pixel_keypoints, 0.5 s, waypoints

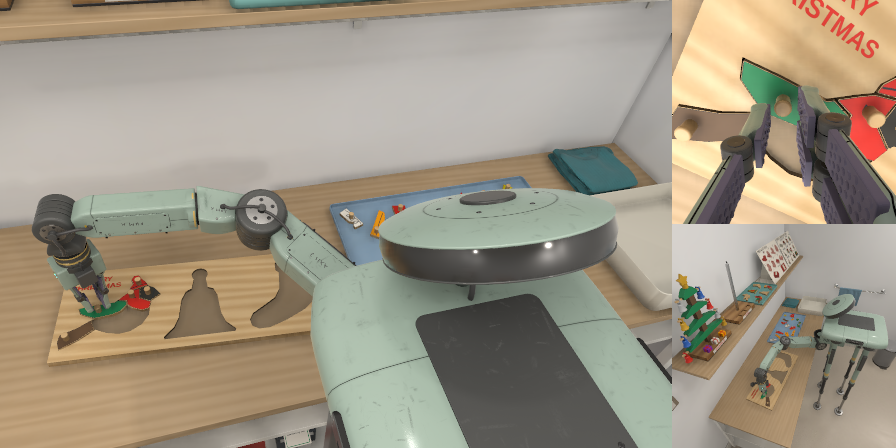R -514 163 1084, -6 70 71, 74 -45 50, 19. Base. Camera 976, 6 -70 -72

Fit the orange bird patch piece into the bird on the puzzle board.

R338524541339586537354571538 B500500500
